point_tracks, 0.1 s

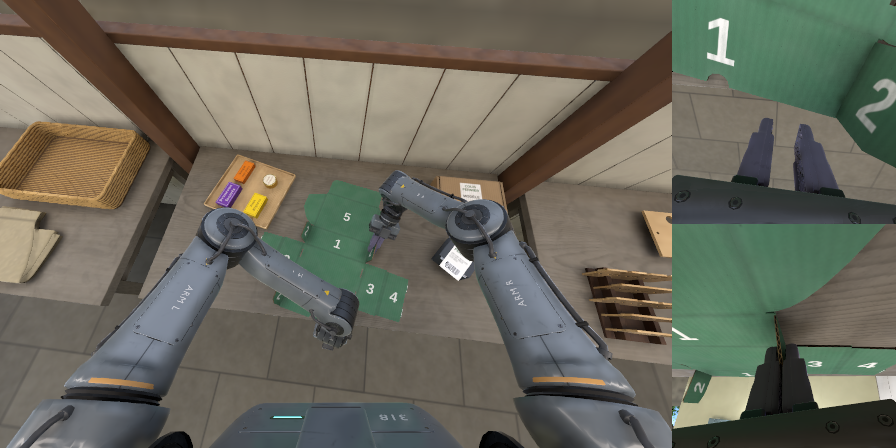R 134 90 823, -34 82 47, 93 35 6, 7. L -20 354 727, -6 48 88, 97 22 -5, 24. Base. Head 0 69. Camera 840, 0 -36 -93
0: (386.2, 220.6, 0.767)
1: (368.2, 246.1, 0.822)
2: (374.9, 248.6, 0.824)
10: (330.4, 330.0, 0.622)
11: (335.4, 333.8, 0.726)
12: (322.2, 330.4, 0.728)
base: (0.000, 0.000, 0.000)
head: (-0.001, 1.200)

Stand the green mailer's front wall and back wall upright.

0: (386.1, 220.7, 0.768)
1: (369.0, 246.5, 0.823)
2: (374.1, 248.4, 0.825)
10: (330.3, 329.8, 0.628)
11: (335.2, 333.6, 0.732)
12: (322.1, 330.3, 0.734)
